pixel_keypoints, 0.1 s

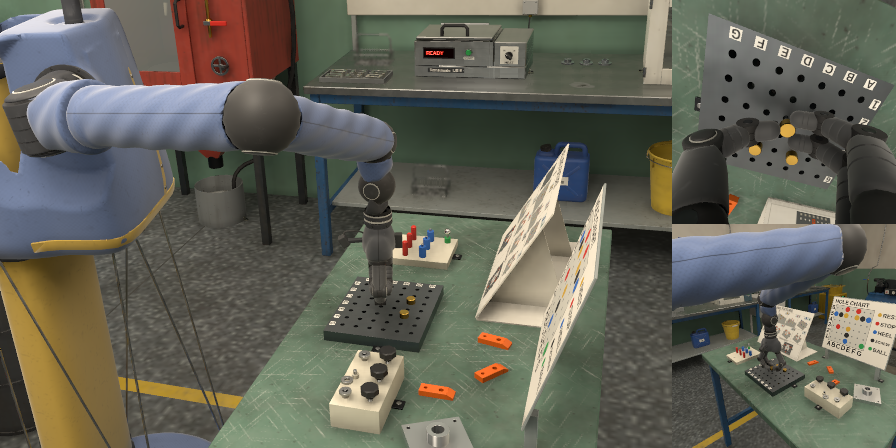R 98 160 1787, 5 91 42, 6 -42 91, 9, tips 0 -16 158, 15 16 159, -15 16 159. Base. Camera 945, -6 -91 -42

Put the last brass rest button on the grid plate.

R542536501543613502544605499t500502499i500499500m500499499 B500500500
